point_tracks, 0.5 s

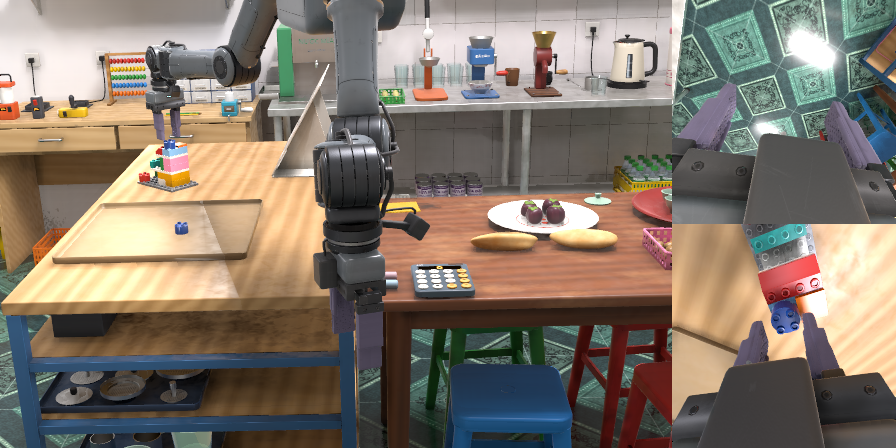R -463 -249 2453, 3 95 32, 76 -23 61, 38. L 24 142 1087, 3 95 31, -29 -29 91, 94. Base. Camera 1527, -3 -95 -31
0: (163.4, 89.7, 2.414)
1: (158.2, 134.6, 2.435)
2: (176.6, 131.0, 2.471)
10: (352.2, 246.4, 1.049)
11: (341.1, 320.3, 1.139)
12: (369.6, 358.7, 1.035)
base: (0.000, 0.000, 0.000)

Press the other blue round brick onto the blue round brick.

0: (161.2, 101.6, 2.319)
1: (155.2, 148.8, 2.335)
2: (175.5, 143.8, 2.380)
10: (352.3, 246.3, 1.049)
11: (341.2, 320.1, 1.138)
12: (369.7, 358.5, 1.034)
